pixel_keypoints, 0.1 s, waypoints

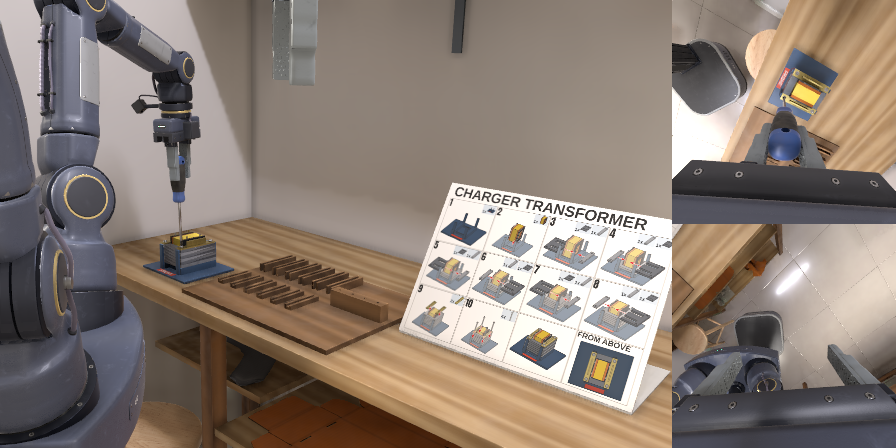R -40 -141 598, -3 97 25, 20 25 -95, 110. L -338 -109 1430, 1 97 24, 34 -22 91, 31. Base. Camera 493, 3 -97 -25

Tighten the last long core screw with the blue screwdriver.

R457100501 L341342501353424493335426507 B500500500
